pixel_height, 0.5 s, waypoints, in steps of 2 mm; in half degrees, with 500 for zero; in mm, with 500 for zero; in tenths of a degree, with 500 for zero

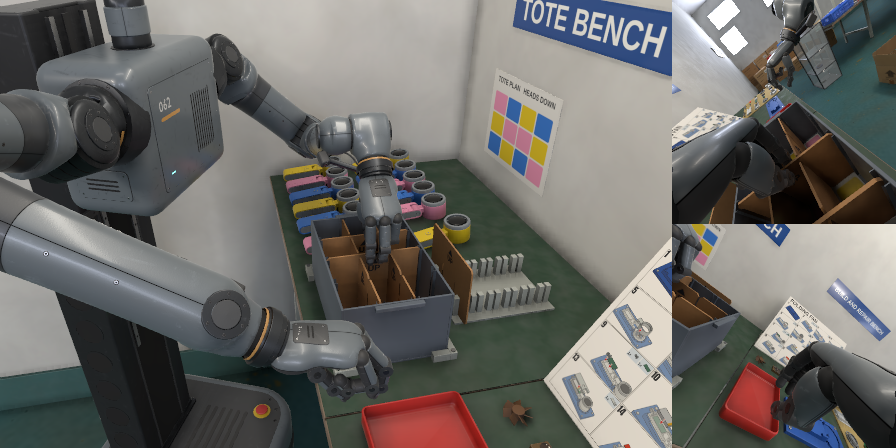R 22 491 444, 35 94 4, 93 -35 9, 18, tips 17 29 123, 25 64 124, 6 64 124, -13 41 66. L 62 497 751, 1 99 -12, -17 12 98, 1, tips 17 -38 124, 24 -56 126, 6 -55 124, -13 -42 56. Base. Camera 1403, 0 50 87, 100 1 0

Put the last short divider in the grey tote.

R356385456500500500499t500500500i500500500m500500500r500500499 L383221485501477500526t500513499i501487499m500487500r500501508 B500500500
